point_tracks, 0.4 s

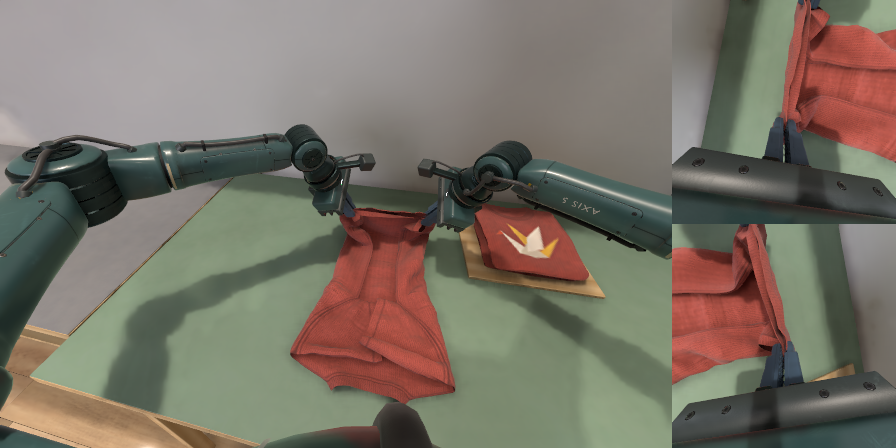R 202 -12 599, -23 36 90, 19 -89 41, 4. L 31 -32 620, 40 45 80, -18 89 -42, 4. Base. Head 11 39. Camera 463, 0 -78 -63
0: (462.6, 192.4, 0.491)
1: (426.6, 222.6, 0.594)
2: (427.1, 212.9, 0.604)
10: (326.3, 178.2, 0.524)
11: (348.0, 213.6, 0.615)
12: (349.7, 204.2, 0.625)
base: (0.000, 0.000, 0.000)
head: (0.199, 0.682)

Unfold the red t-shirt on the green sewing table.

0: (458.4, 193.4, 0.521)
1: (425.2, 219.1, 0.628)
2: (425.8, 211.2, 0.635)
10: (329.7, 179.7, 0.554)
11: (350.5, 210.2, 0.649)
12: (351.8, 202.7, 0.656)
